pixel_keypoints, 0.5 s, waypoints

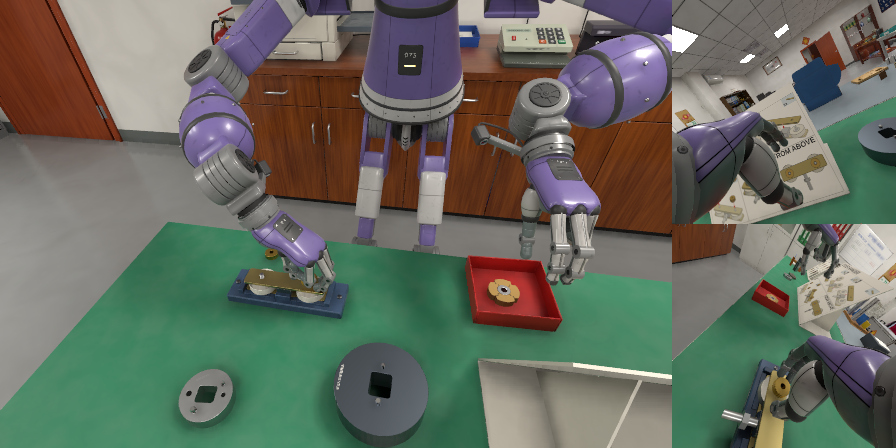R -50 93 626, 4 76 65, 91 24 -33, 34, tips 15 22 124, 24 72 125, 6 71 125, -10 40 66. L 275 50 480, -3 96 27, 0 -27 96, 66, tips 15 -6 124, 24 -87 126, 6 -87 125, -10 -40 66. Base. Camera 534, -5 -76 -65

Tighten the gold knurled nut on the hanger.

R464500497459586470484570525t500500500i500500500m500500500r500500500 L721420500689539496722573505t500500500i500500500m500501500r500500499 B500500500
